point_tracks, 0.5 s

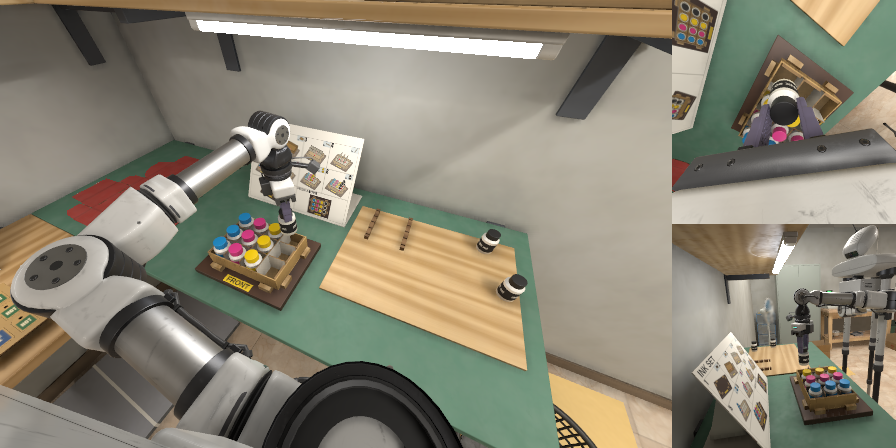R -135 -32 644, 0 70 72, 37 66 -65, 35. Base. Head 14 46. Camera 622, 0 -70 -72
0: (277.2, 173.2, 0.558)
1: (282.4, 204.8, 0.661)
2: (287.3, 217.8, 0.626)
base: (0.000, 0.000, 0.000)
head: (0.240, 0.799)

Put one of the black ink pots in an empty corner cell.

0: (280.8, 186.8, 0.586)
1: (285.5, 215.9, 0.688)
2: (289.7, 227.5, 0.655)
